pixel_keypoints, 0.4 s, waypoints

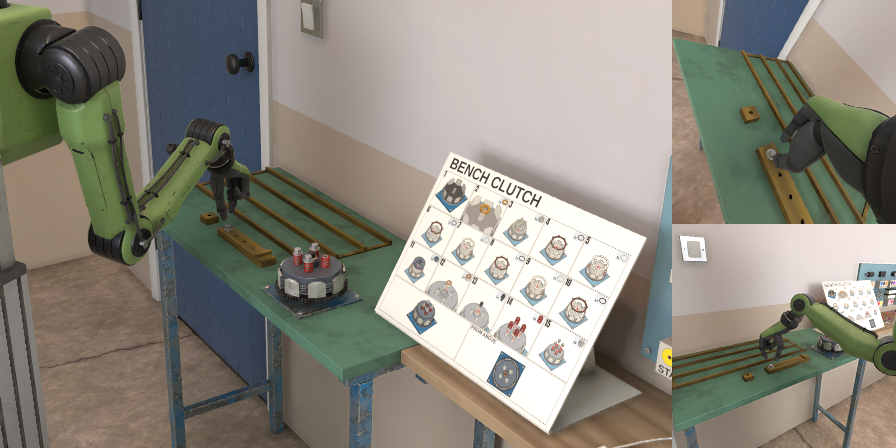R -229 -29 2047, -1 92 39, 34 -36 87, 11, tips 15 28 124, 15 65 125, 7 43 74, -10 40 66. Base. Camera 844, 1 -92 -40

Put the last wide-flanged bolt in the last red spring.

R391418506390500507395494504t500500500i500500500m500500500r500500500 B500500500
